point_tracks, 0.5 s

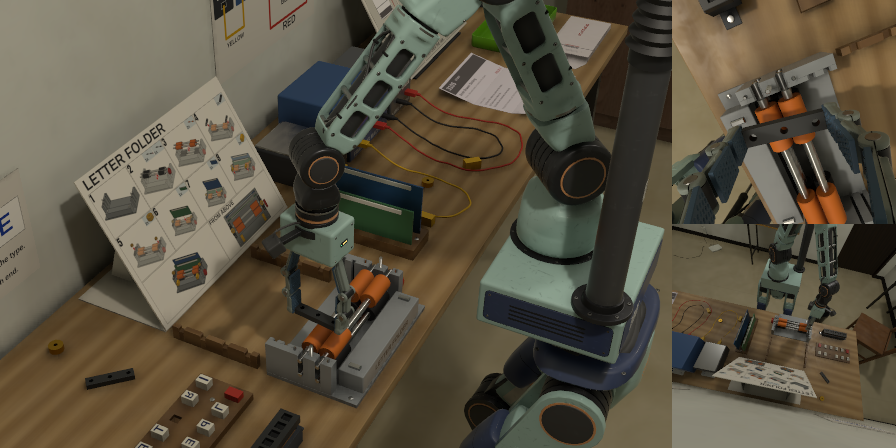R -29 135 1546, -1 81 59, -83 -33 45, 77. Base. Camera 1150, 0 -81 -58
0: (316.2, 248.1, 1.476)
1: (342.5, 320.9, 1.524)
2: (291.5, 297.7, 1.568)
base: (0.000, 0.000, 0.000)

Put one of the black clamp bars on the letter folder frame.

0: (309.5, 270.7, 1.462)
1: (335.2, 340.8, 1.515)
2: (285.8, 323.0, 1.548)
